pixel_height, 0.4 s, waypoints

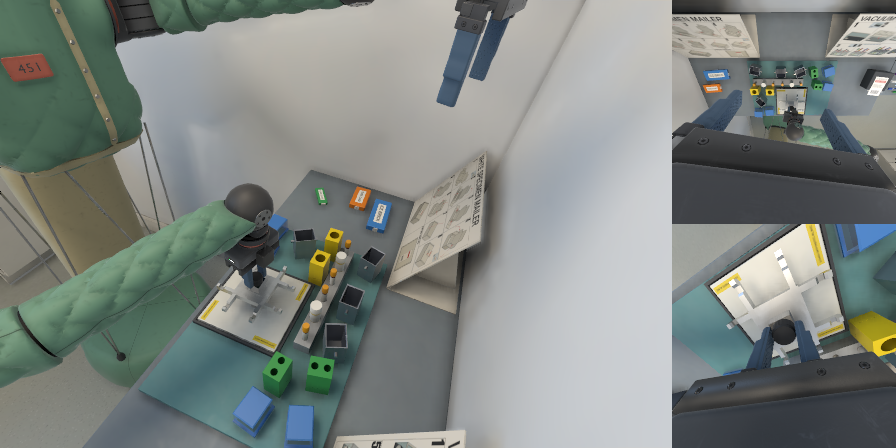R -117 622 467, 0 100 0, 57 1 82, 31. L 172 131 411, 0 100 0, -56 0 -83, 110. Base. Camera 740, 7 68 73, 99 -11 0

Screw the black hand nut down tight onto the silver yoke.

R255276118501502500531 L465079609 B500500500
